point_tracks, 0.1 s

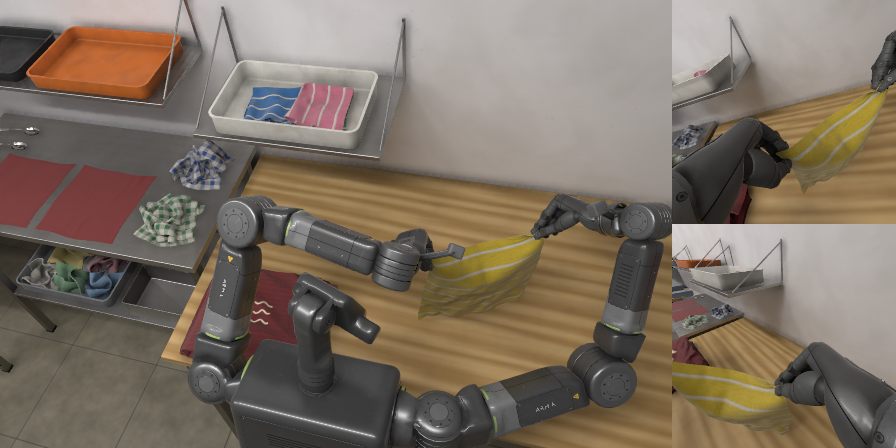R 424 17 1197, -53 56 64, -15 -80 58, 0, tips 14 42 126, 20 51 126, 4 49 126, -12 47 122, -27 49 109. L 191 84 1174, 40 52 75, 1 82 -57, 0, tips 15 -45 122, 22 -58 125, 4 -54 123, -13 -52 122, -28 -54 109. Base. Camera 1293, -10 -62 -78
0: (584.1, 197.3, 1.121)
1: (539.4, 234.8, 1.192)
2: (536.0, 227.1, 1.203)
3: (0.014, 0.042, 0.126)
4: (0.020, 0.051, 0.126)
5: (0.004, 0.049, 0.126)
6: (-0.012, 0.047, 0.122)
7: (-0.027, 0.049, 0.109)
10: (410.7, 234.3, 1.084)
11: (428.8, 268.1, 1.169)
12: (427.7, 259.7, 1.180)
13: (0.015, -0.045, 0.122)
14: (0.022, -0.058, 0.125)
15: (0.004, -0.054, 0.123)
16: (-0.013, -0.052, 0.122)
17: (-0.028, -0.054, 0.109)
base: (0.000, 0.000, 0.000)

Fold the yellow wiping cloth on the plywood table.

3: (0.017, 0.068, 0.115)
4: (0.019, 0.036, 0.120)
5: (0.005, 0.040, 0.122)
6: (-0.012, 0.048, 0.122)
13: (0.018, -0.057, 0.116)
14: (0.021, -0.047, 0.121)
15: (0.004, -0.053, 0.123)
